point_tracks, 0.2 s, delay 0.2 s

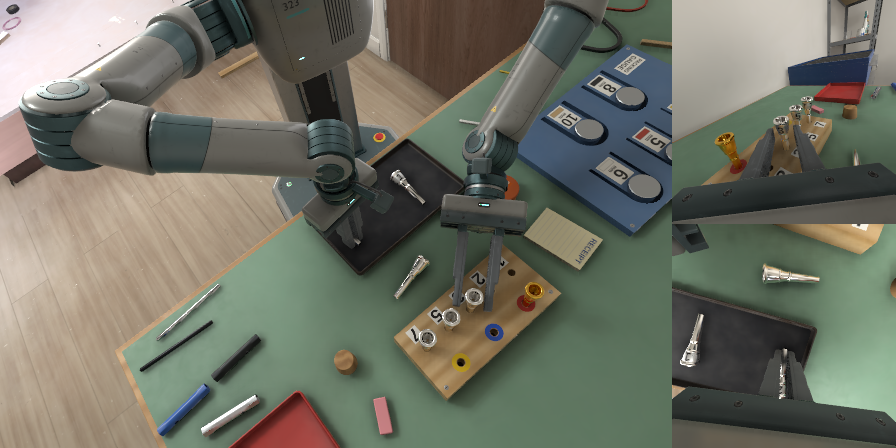R 31 25 815, 16 48 86, -69 68 -25, 11. L 214 121 672, -18 96 -21, -95 -12 28, 35. Camera 735, -17 -48 -86
0: (342.1, 203.2, 0.712)
1: (356.8, 230.7, 0.819)
2: (345.9, 241.7, 0.811)
10: (479.8, 226.7, 0.697)
11: (453.4, 297.4, 0.679)
12: (490.0, 303.2, 0.664)

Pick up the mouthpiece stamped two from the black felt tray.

0: (341.3, 201.0, 0.706)
1: (354.4, 230.9, 0.812)
2: (347.2, 238.1, 0.807)
10: (480.2, 223.2, 0.698)
11: (453.9, 293.6, 0.681)
12: (490.3, 299.4, 0.665)
